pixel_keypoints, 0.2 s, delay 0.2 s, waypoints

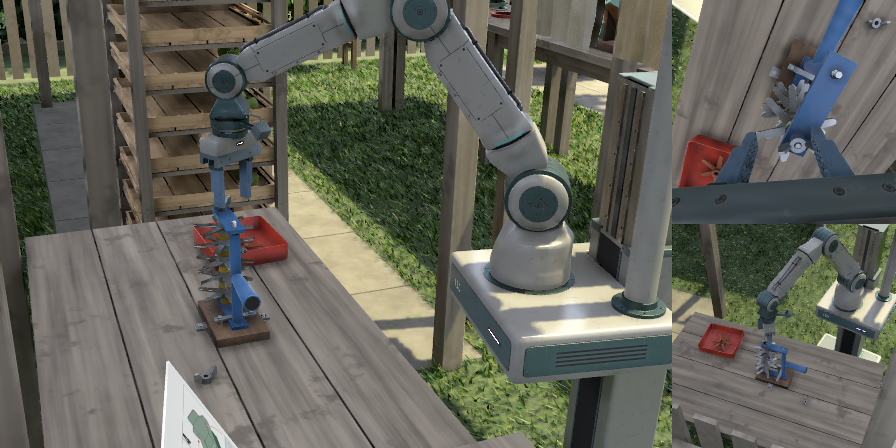R -191 -52 1570, -1 92 39, -63 29 -72, 56. Camera 791, 1 -93 -38

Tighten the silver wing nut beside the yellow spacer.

R384370500397453504375473495
